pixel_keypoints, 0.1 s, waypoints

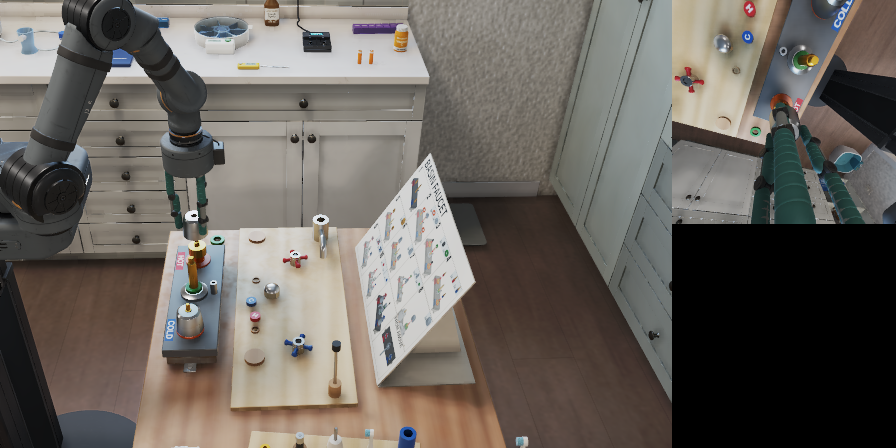R -297 -7 1541, -4 80 60, -35 55 -75, 48. Base. Camera 1093, 4 -80 -60

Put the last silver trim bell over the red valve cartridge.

R357454522368512519353535523 B500500500
